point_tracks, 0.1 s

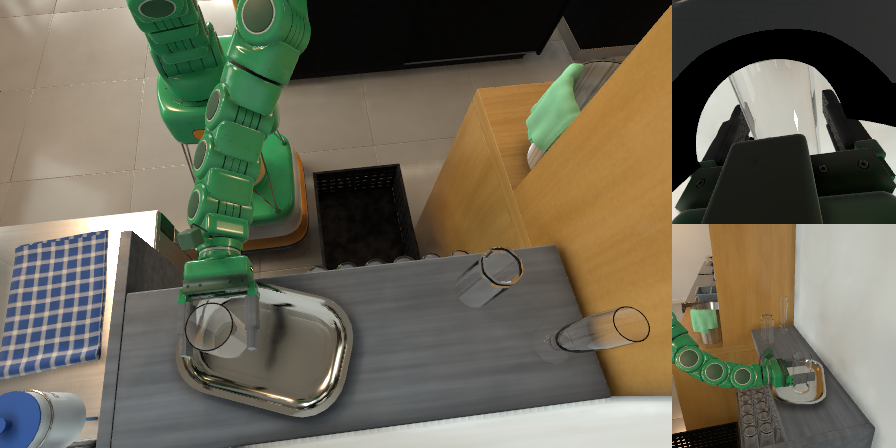R -166 171 559, 11 91 -40, 99 -11 3, 82. Camera 670, -1 -41 -91
0: (219.0, 263.2, 0.607)
1: (182.2, 347.4, 0.557)
2: (254.3, 339.0, 0.561)

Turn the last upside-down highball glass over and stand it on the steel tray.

0: (217.7, 256.5, 0.603)
1: (181.2, 341.0, 0.556)
2: (253.5, 332.7, 0.559)
